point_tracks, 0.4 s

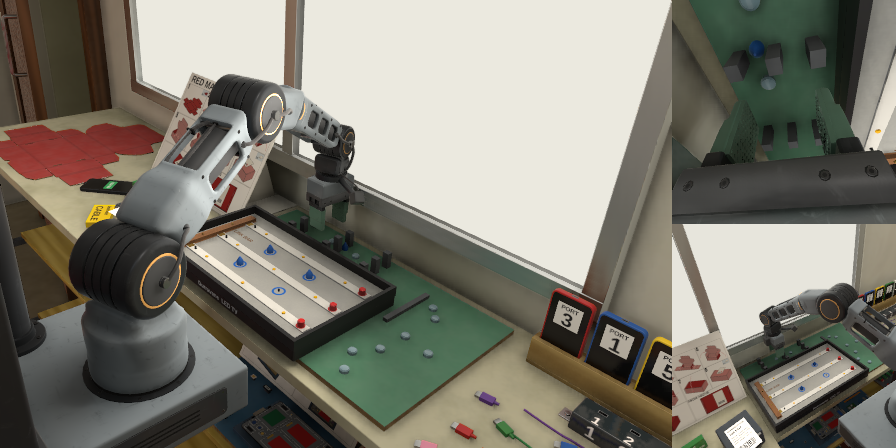R -17 -12 1345, -7 88 46, -72 28 -64, 56. Base. Camera 698, 6 -88 -47
0: (330.7, 168.4, 1.289)
1: (339.4, 213.2, 1.369)
2: (314.9, 222.4, 1.320)
base: (0.000, 0.000, 0.000)

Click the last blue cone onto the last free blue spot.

0: (332.1, 169.1, 1.292)
1: (340.9, 213.6, 1.372)
2: (316.5, 223.0, 1.323)
